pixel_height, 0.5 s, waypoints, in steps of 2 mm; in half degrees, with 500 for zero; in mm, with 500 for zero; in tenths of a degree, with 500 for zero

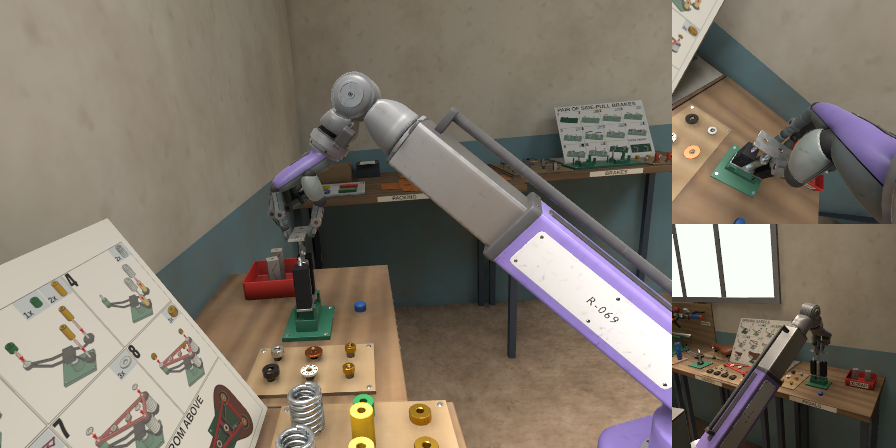R -79 187 676, 0 100 -1, -99 0 10, 21, tips 15 29 122, 24 65 123, 6 66 123, -8 28 65, -17 31 57. Base. Camera 1181, -2 26 97, 100 9 0

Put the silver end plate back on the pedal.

R298230496500501500486t501515495i499491497m500494498r500500499l501500502 B500500500
